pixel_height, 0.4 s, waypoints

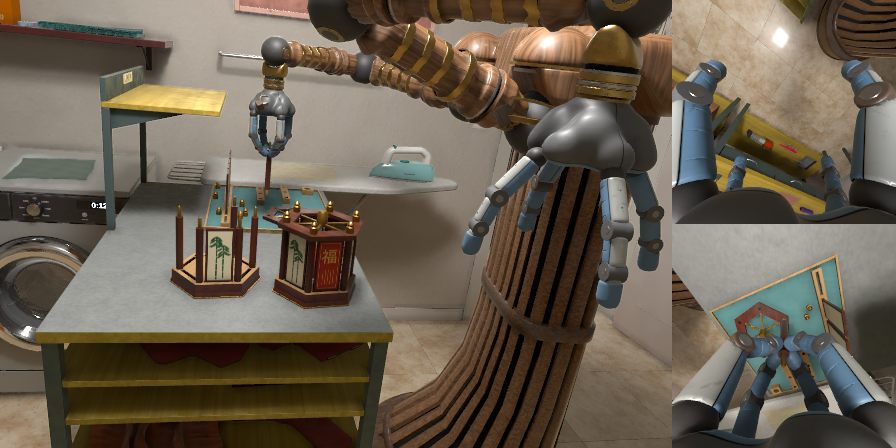R -165 314 1495, 0 100 1, -54 -1 84, 9, tips 0 -15 178, 14 -1 177, 1 14 177, -14 0 178. L 296 204 570, 0 100 0, -2 0 100, 195, tips 0 110 179, 110 0 179, 0 -110 179, -110 0 179. Base. Camera 544, 3 33 94, 99 -10 0

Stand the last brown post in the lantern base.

R254153244499500500491t500521486i469502478m498470479r532500477 L561249340500500500500 B500500500
